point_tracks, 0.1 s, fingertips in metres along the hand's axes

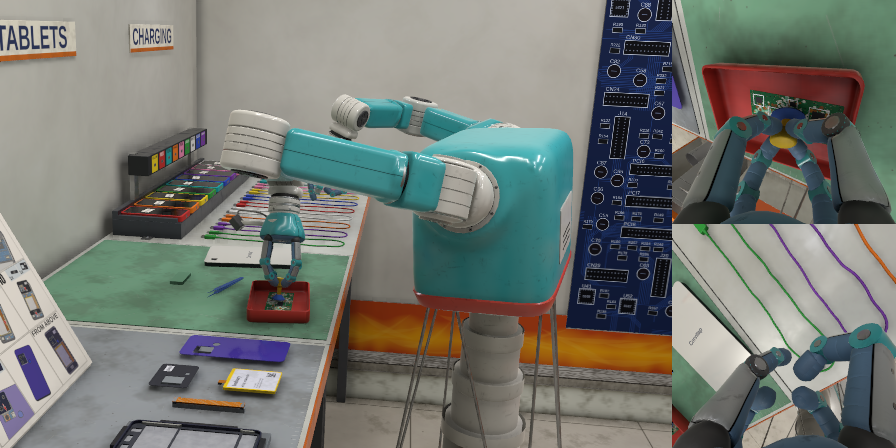R -50 -66 1797, -39 89 25, 92 38 8, 6, tips 0 0 123, 19 0 91, 0 19 91, -19 0 91. L -104 107 1407, -5 99 -15, -73 7 68, 11, tips 0 12 119, 12 0 121, 0 -13 121, -12 0 121. Base. Camera 1303, 4 -97 -25
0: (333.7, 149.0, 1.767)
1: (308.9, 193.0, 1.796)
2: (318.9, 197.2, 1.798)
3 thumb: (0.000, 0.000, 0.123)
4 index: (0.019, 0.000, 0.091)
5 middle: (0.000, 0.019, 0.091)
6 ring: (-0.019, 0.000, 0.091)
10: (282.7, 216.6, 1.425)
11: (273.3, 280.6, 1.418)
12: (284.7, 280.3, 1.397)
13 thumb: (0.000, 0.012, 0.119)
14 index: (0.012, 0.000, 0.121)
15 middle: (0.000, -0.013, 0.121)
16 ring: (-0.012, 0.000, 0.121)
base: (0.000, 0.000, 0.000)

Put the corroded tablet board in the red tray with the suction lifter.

0: (333.3, 149.1, 1.768)
1: (308.4, 193.2, 1.796)
2: (318.7, 197.5, 1.798)
4 index: (0.019, 0.000, 0.092)
5 middle: (0.000, 0.020, 0.091)
6 ring: (-0.019, 0.000, 0.092)
10: (283.1, 221.1, 1.448)
11: (275.7, 283.1, 1.417)
12: (283.1, 281.6, 1.404)
13 thumb: (0.001, -0.014, 0.098)
14 index: (-0.028, 0.000, 0.076)
15 middle: (0.002, 0.028, 0.079)
16 ring: (0.027, -0.001, 0.083)
